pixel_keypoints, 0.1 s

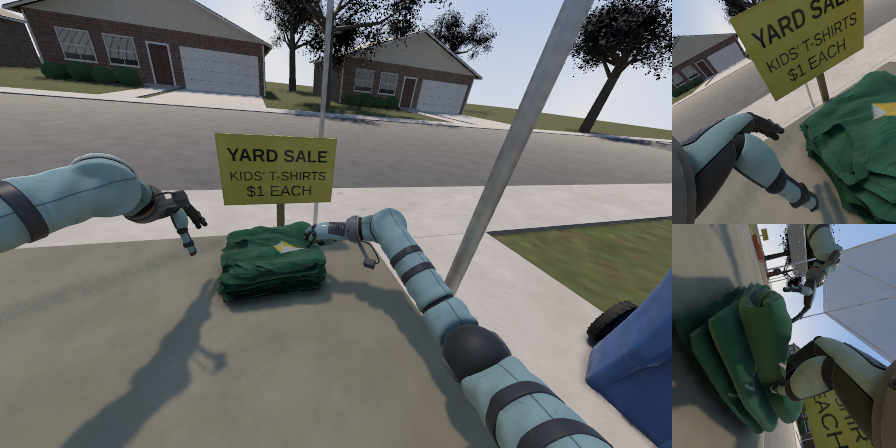R -65 49 642, -55 38 74, -83 -36 -43, 0, tips 13 31 105, 18 42 106, 3 43 106. L -296 25 526, 22 77 59, 26 54 -80, 81, tips 12 10 103, 18 -89 104, 3 -89 106. Base. Head -19 13. Camera 438, 10 -86 -49

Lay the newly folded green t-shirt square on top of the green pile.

R501499501482529507469522495t500485499i500520500m500519499 L325444500356538500366497500t500500500i500500500m500500500 B500500500 E499501
